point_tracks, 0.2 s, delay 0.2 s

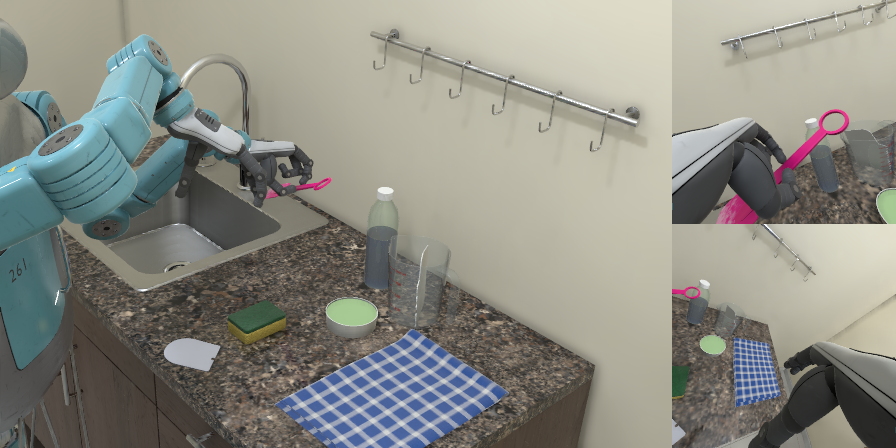R -174 -46 1298, -4 88 47, 100 7 -4, 96, tips 15 -12 123, 21 106 124, 4 106 125. L -70 -67 1693, 49 83 28, -71 56 -42, 4, tips 19 -33 107, 18 -59 108, 6 -45 63. Camera 950, 4 -88 -47
0: (216.9, 116.9, 1.242)
1: (180.7, 189.6, 1.301)
2: (257.3, 194.6, 1.296)
3: (0.015, -0.012, 0.123)
4: (0.021, 0.106, 0.124)
5: (0.004, 0.106, 0.125)
10: (267.9, 136.5, 1.660)
11: (294.6, 192.4, 1.688)
12: (303.6, 185.7, 1.698)
13: (0.019, -0.033, 0.107)
14: (0.018, -0.059, 0.108)
15: (0.006, -0.045, 0.063)

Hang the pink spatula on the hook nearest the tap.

0: (217.0, 117.0, 1.242)
1: (180.8, 189.6, 1.301)
2: (257.4, 194.7, 1.296)
10: (273.9, 121.5, 1.650)
11: (314.8, 168.0, 1.682)
12: (318.8, 161.5, 1.695)
13: (0.019, -0.040, 0.103)
14: (0.020, -0.051, 0.104)
15: (0.006, -0.045, 0.062)
